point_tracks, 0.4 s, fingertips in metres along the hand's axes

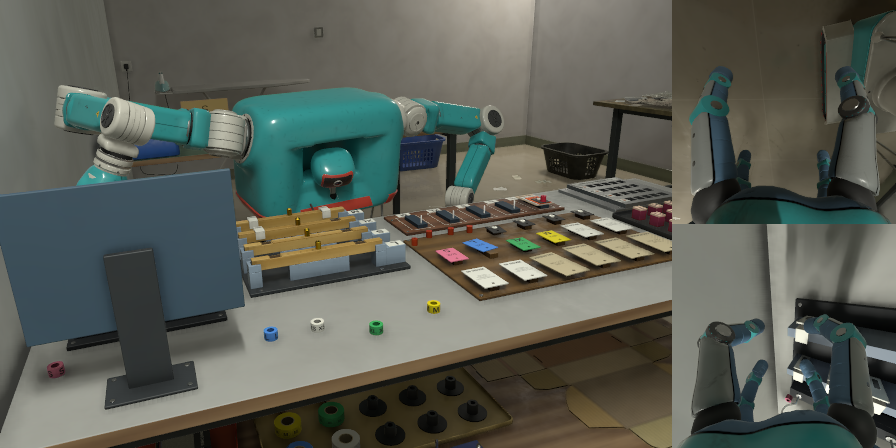R -435 21 967, -39 90 16, 83 43 -36, 60, tips 0 -36 123, 37 0 123, 0 37 123, -37 0 123. L 376 124 1718, 4 94 33, -45 31 -83, 126, tips 0 73 123, 73 0 123, 0 -73 123, -73 0 123. Base. Camera 1241, -4 -94 -33
0: (108.6, 172.1, 0.948)
1: (70.9, 225.5, 0.981)
2: (101.6, 245.3, 0.953)
3 thumb: (0.000, -0.036, 0.123)
4 index: (0.037, 0.000, 0.123)
5 middle: (0.000, 0.037, 0.123)
6 ring: (-0.037, 0.000, 0.123)
10: (457.5, 226.6, 1.678)
11: (449.7, 272.1, 1.657)
12: (462.5, 254.5, 1.779)
13 thumb: (0.000, 0.073, 0.123)
14 index: (0.073, 0.000, 0.123)
15 middle: (0.000, -0.073, 0.123)
16 ring: (-0.073, 0.000, 0.123)
base: (0.000, 0.000, 0.000)

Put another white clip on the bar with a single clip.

0: (104.5, 179.7, 0.950)
1: (66.4, 232.7, 0.982)
2: (96.8, 252.8, 0.954)
10: (457.6, 226.7, 1.678)
11: (449.8, 272.2, 1.657)
12: (462.6, 254.6, 1.779)
